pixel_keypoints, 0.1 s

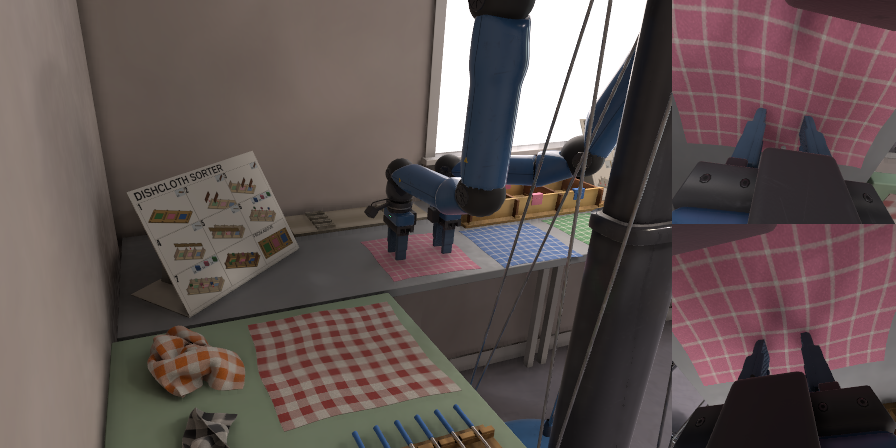R 298 60 1468, 0 93 38, -29 -36 88, 40. L 166 75 1430, 0 93 38, 30 36 -88, 42. Base. Camera 629, 0 -93 -38

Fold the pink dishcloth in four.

R608472500 L561479501 B500500500
